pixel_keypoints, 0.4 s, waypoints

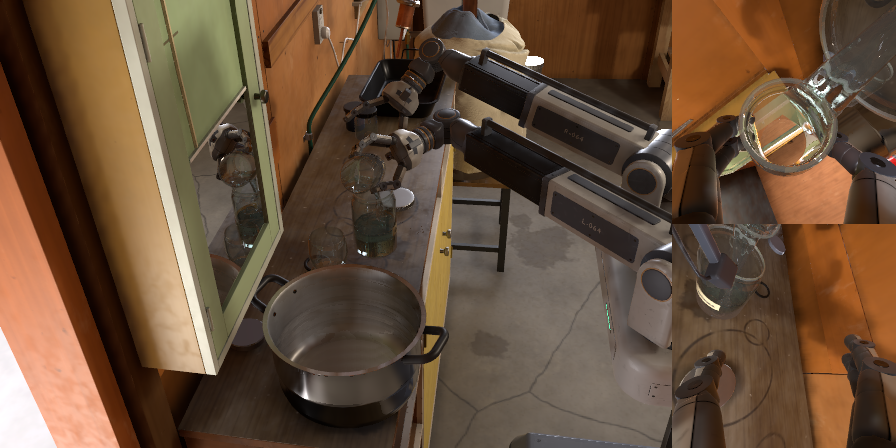R 89 -217 1706, -61 79 5, -79 -60 -14, 126, tips 0 -75 146, 12 74 147, -12 74 147. L 66 -117 1518, -79 45 -42, 48 88 4, 67, tips 0 44 145, 12 -40 146, -12 -40 146. Camera 1013, -7 -82 -57

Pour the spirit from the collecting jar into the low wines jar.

R565308500 L571389513538433500524389508t500464490i500530493m500531493
